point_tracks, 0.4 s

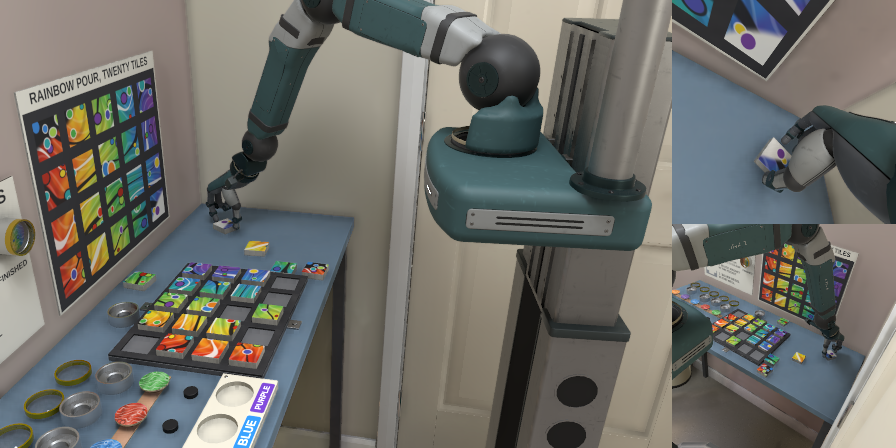R -260 -8 1390, 0 90 44, -80 -26 53, 32, tips 15 14 124, 15 80 125, 7 44 74. Base. Camera 593, 2 -91 -41
0: (219.9, 171.8, 1.337)
1: (232.4, 222.3, 1.376)
2: (216.8, 216.6, 1.404)
3: (0.015, 0.014, 0.124)
4: (0.015, 0.080, 0.125)
5: (0.007, 0.044, 0.074)
base: (0.000, 0.000, 0.000)

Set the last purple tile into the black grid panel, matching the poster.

0: (220.2, 173.3, 1.338)
1: (232.0, 223.5, 1.378)
2: (217.5, 218.2, 1.404)
3: (0.015, 0.019, 0.124)
4: (0.015, 0.075, 0.125)
